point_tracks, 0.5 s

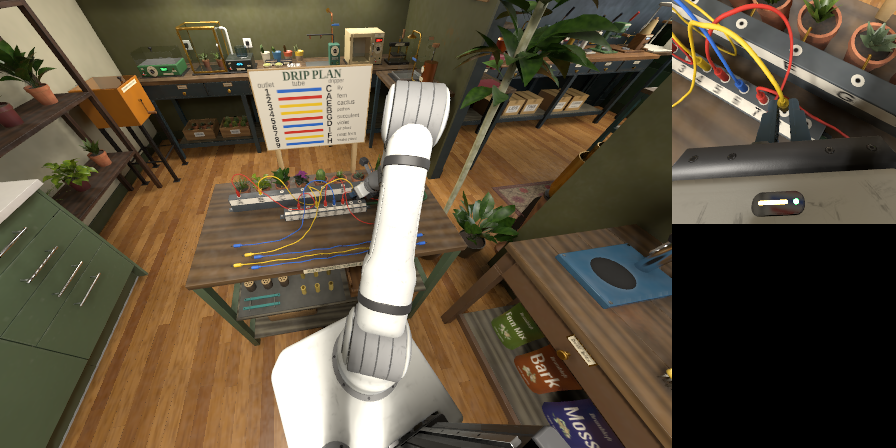R 75 -128 939, -45 15 88, 72 -52 45, 11. Base. Head -26 49. Camera 719, 0 -66 -75
0: (369.6, 183.7, 0.833)
1: (350.4, 194.1, 0.932)
2: (355.5, 190.7, 0.946)
base: (0.000, 0.000, 0.000)
head: (-0.461, 0.855)

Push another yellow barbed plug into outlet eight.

0: (368.5, 186.9, 0.845)
1: (350.5, 196.2, 0.946)
2: (353.8, 194.0, 0.955)
